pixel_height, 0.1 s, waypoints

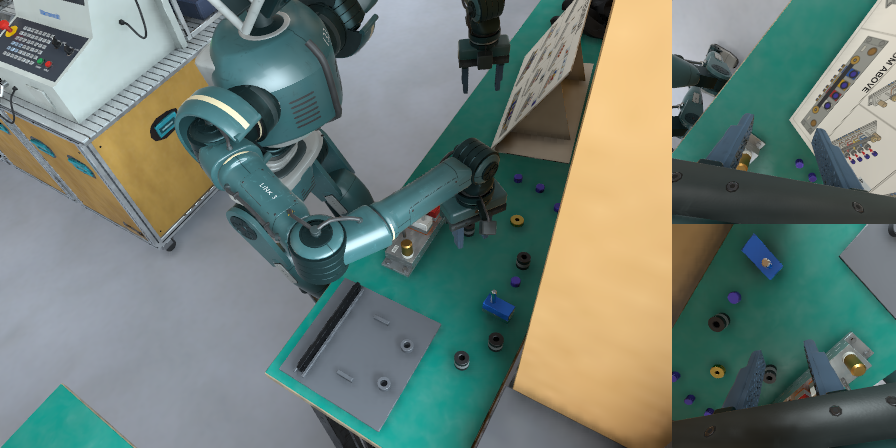R 128 819 607, 0 100 1, -94 1 -33, 43. L 223 794 1041, 0 100 0, 100 0 -8, 64. Base. Camera 961, -13 76 63, 99 17 0

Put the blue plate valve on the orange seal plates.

R495271124499452500500 L480085167500500501501 B500500500
